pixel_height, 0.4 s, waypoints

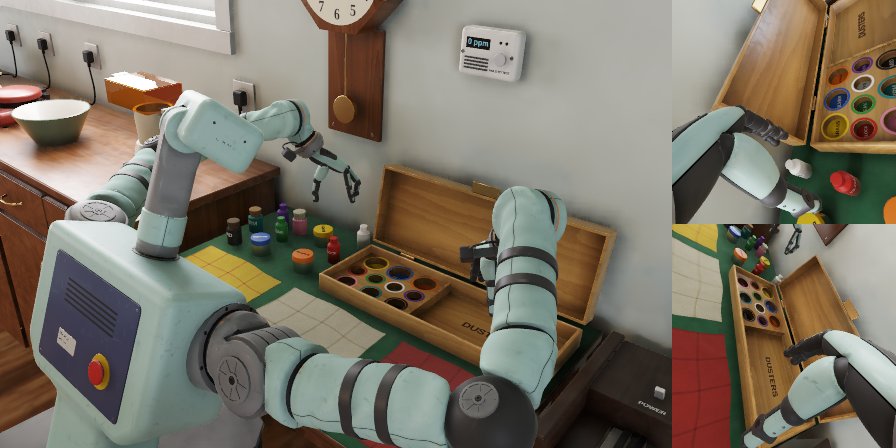R 232 530 827, 0 100 0, -5 0 100, 81, tips 13 -10 103, 18 89 104, 3 90 105. L -1 570 1275, 0 100 0, -100 0 -5, 68, tips 13 1 104, 17 -79 107, 4 -80 105. Base. Camera 733, 0 45 89, 100 0 0

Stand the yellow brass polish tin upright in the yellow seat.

R484292202500500500500 L328198142500522500497t500496500i500498498m500503500 B500500500
